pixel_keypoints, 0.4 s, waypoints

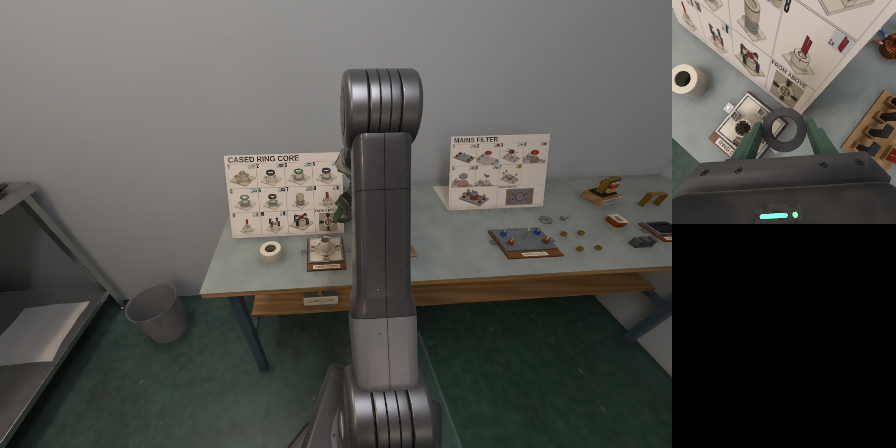R 24 -36 918, -32 49 81, 67 -48 56, 61. Base. Camera 691, 0 -77 -64

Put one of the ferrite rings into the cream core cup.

R502477468483514471496498468 B500500500
